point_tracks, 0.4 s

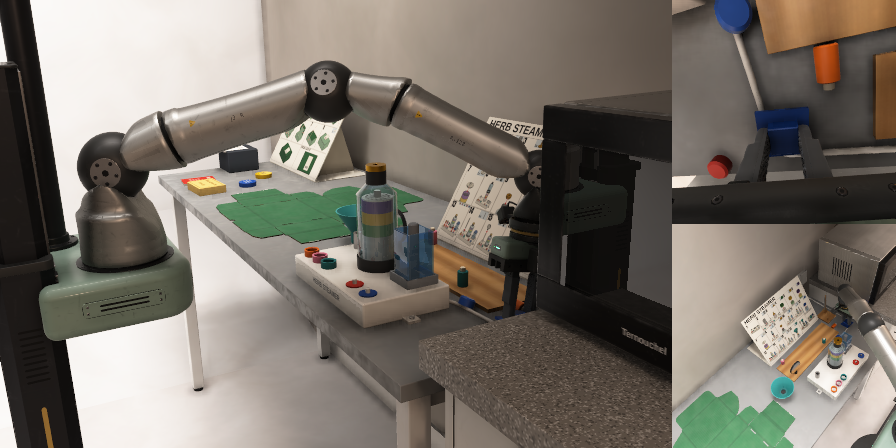R 293 142 1126, -10 98 18, 94 3 33, 27. Base. Camera 491, -4 -96 -28
0: (528.8, 238.9, 1.104)
1: (505.1, 312.1, 1.118)
2: (530.5, 311.8, 1.133)
base: (0.000, 0.000, 0.000)

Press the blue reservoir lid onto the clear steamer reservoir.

0: (521.3, 221.7, 1.097)
1: (501.8, 295.7, 1.114)
2: (520.8, 295.3, 1.126)
